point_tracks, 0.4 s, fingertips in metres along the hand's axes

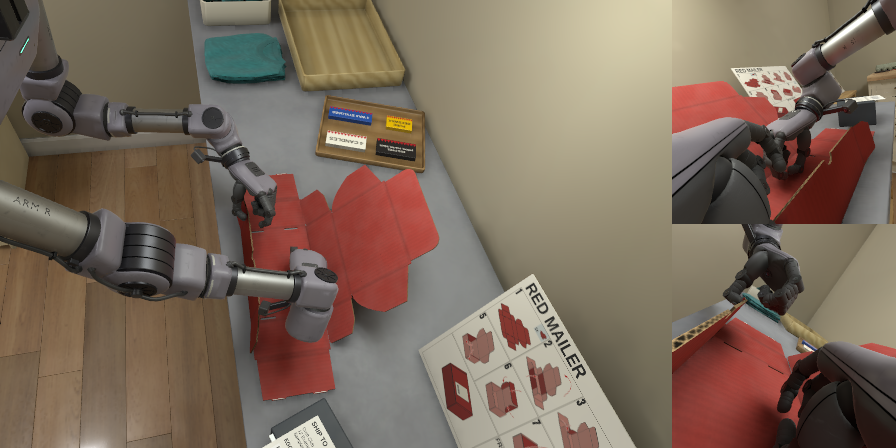R -92 106 1126, -18 20 96, 8 -97 21, 0, tips 15 36 104, 22 58 110, 5 43 74, -11 40 66, -27 38 59. L -182 1 1106, -6 95 32, -88 -20 44, 29, tips 10 -16 108, 24 -76 110, 5 -43 74, -11 -40 66, -27 -37 59. Base. Camera 986, 12 -58 -80
0: (300.3, 263.8, 1.010)
1: (293.7, 274.6, 1.124)
2: (294.6, 265.7, 1.128)
3 thumb: (0.015, 0.036, 0.104)
4 index: (0.022, 0.058, 0.110)
5 middle: (0.005, 0.043, 0.074)
6 ring: (-0.011, 0.040, 0.066)
7 little: (-0.027, 0.038, 0.059)
10: (252.5, 170.2, 1.068)
11: (243.3, 221.3, 1.117)
12: (261.3, 225.8, 1.096)
13 thumb: (0.010, -0.016, 0.108)
14 index: (0.024, -0.076, 0.110)
15 middle: (0.005, -0.043, 0.074)
16 ring: (-0.011, -0.040, 0.066)
17 little: (-0.027, -0.037, 0.059)
base: (0.000, 0.000, 0.000)

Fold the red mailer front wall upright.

0: (294.3, 267.8, 1.016)
1: (287.4, 279.1, 1.129)
2: (288.9, 266.1, 1.134)
3 thumb: (0.019, 0.026, 0.107)
4 index: (0.021, 0.058, 0.110)
6 ring: (-0.011, 0.040, 0.065)
10: (235.0, 171.9, 1.061)
11: (226.2, 223.4, 1.109)
12: (244.0, 227.9, 1.087)
13 thumb: (0.017, -0.016, 0.108)
16 ring: (-0.011, -0.040, 0.067)
